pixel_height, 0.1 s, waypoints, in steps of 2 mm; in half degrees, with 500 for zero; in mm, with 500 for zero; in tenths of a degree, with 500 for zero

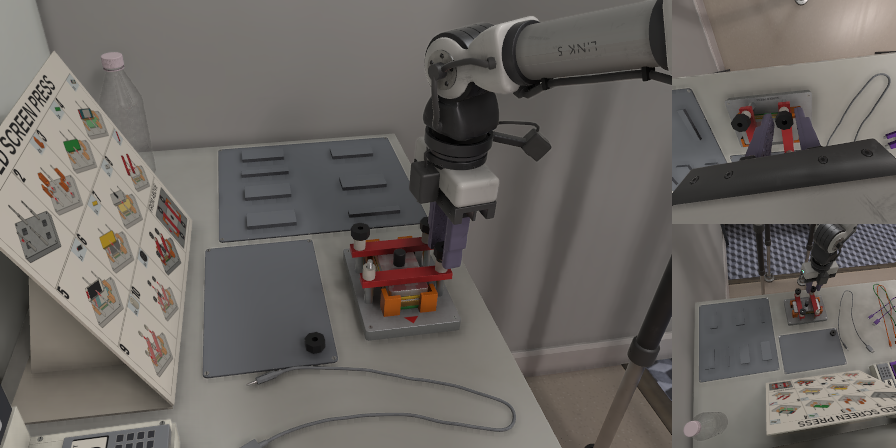R 127 434 577, 0 100 0, 28 0 -96, 30. Base. Camera 1268, 0 57 82, 100 0 0

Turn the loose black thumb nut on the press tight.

R443247417500446500500 B500500500
